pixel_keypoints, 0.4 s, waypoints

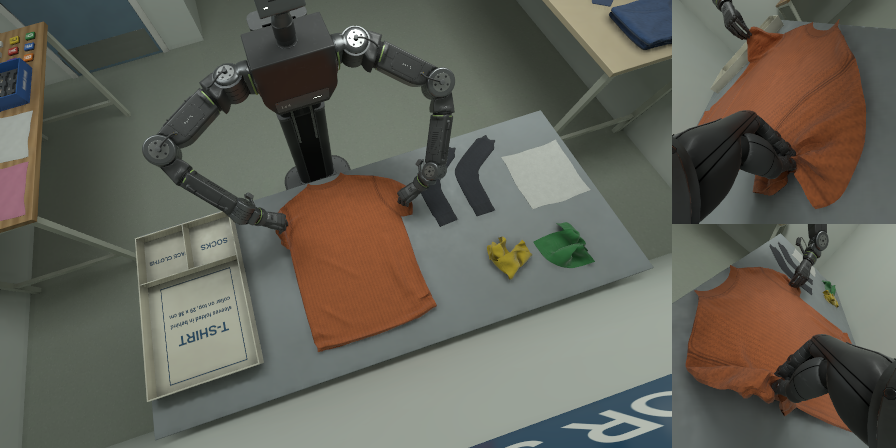R -215 3 1172, 1 35 94, 100 -4 0, 0, tips 12 31 105, 18 42 106, 4 42 106, -11 38 102, -23 39 92. L 282 -103 1273, 7 35 94, 90 -43 10, 0, tips 12 -31 105, 18 -42 106, 3 -42 105, -11 -39 102, -23 -40 92. Base. Camera 1187, -7 -35 -93

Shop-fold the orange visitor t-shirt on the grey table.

R473467493469484493474484495t507544470i496474484m500487492r500500500l500500500 L570442501568460501563463501t508457470i497526485m501513493r500500500l500500500 B500500500
